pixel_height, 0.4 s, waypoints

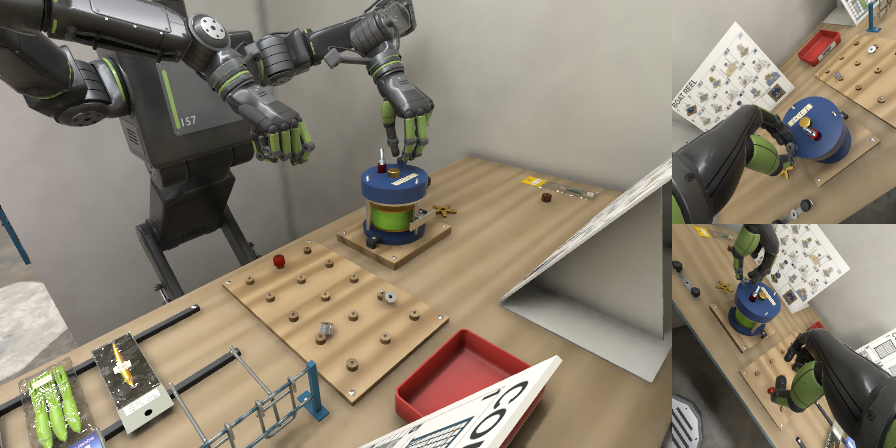R -104 234 624, 0 100 1, 92 0 -40, 13, tips 18 27 106, 18 67 108, 6 43 74, -10 40 66, -22 39 60. L 108 250 703, 1 100 0, -54 0 84, 18, tips 16 -30 125, 24 -64 125, 6 -63 125, -10 -42 57, -22 -41 51. Base. Camera 408, -3 49 87, 100 7 0

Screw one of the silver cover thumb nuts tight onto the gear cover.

R283166173500500500501t500499500i500501500m500500500r500500500l500500499 L401151159499403500502t499501500i500500500m500500500r500501507l501502506 B500500500
